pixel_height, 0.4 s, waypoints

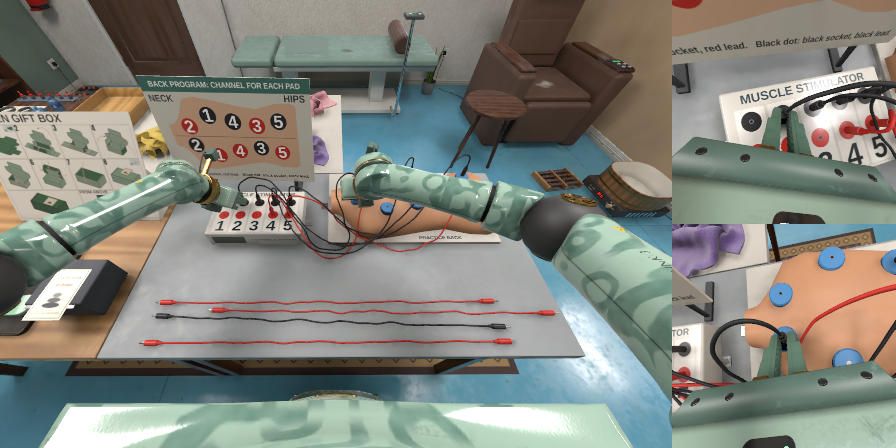R 62 495 480, -6 82 57, 99 0 10, 10. L -273 518 481, 23 82 52, 91 0 -41, 10. Base. Head 0 53. Camera 594, 0 79 61, 100 0 0

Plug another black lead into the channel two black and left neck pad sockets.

R357194098499499499514 L239199076500500500514 B500500500
